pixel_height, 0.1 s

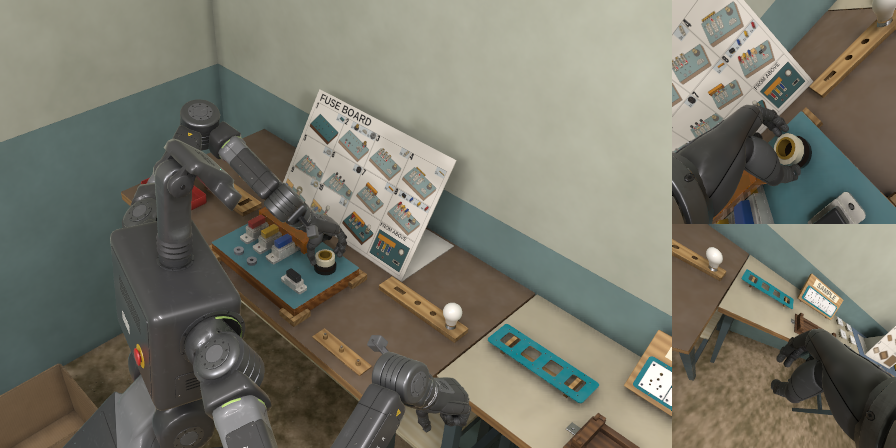R 195 1100 822, 0 100 0, 88 0 48, 28, tips 15 25 125, 24 68 125, 7 68 125, -10 41 66, -21 39 59. L -15 1191 1389, 0 100 -1, -85 0 -52, 56, tips 15 -11 124, 24 -82 125, 6 -82 125, -10 -40 66, -21 -39 59. Base. Camera 1272, 1 62 79, 100 -1 0

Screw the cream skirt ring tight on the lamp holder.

R437420172500500500501t500500500i500500501m500500500l500500500 L325255080500442500501t501500500i500500500m500501500r500500500l500500499 B500500500
